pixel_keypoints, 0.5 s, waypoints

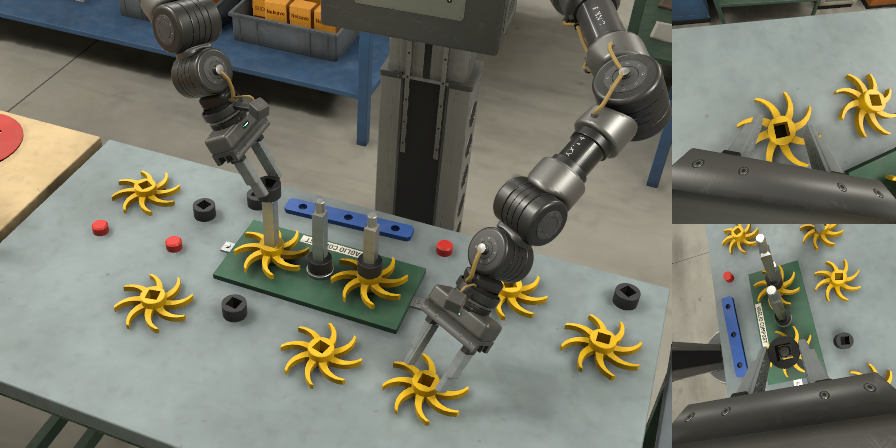R -115 -71 1464, 45 79 42, -39 60 -70, 40. L 139 222 1335, -49 85 22, -63 -51 59, 57. Base. Camera 1932, 1 -76 -65

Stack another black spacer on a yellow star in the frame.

R398410539439481535426508540 L630631508572705507607751508 B500500500
